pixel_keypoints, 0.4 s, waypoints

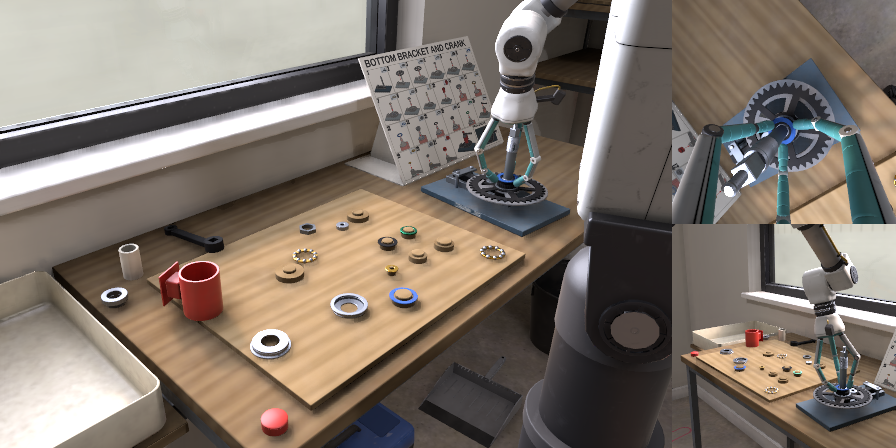R 351 -97 1186, 11 75 65, -44 62 -65, 34, tips 0 -23 198, 21 10 199, -22 11 199. Base. Camera 532, 0 -89 -46

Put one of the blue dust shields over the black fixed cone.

R675351508672423500666438503t500501500i497499499m503499499 B500500500
